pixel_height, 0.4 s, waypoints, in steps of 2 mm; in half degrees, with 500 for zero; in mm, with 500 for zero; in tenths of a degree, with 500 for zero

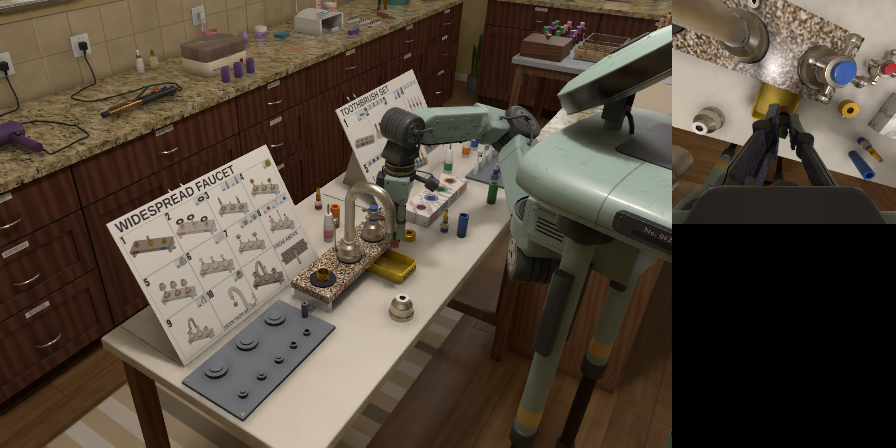R 136 696 1074, 0 100 0, 25 0 97, 10. Base. Camera 1664, 0 54 84, 100 0 0

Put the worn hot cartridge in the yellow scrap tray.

R394233478500500500490
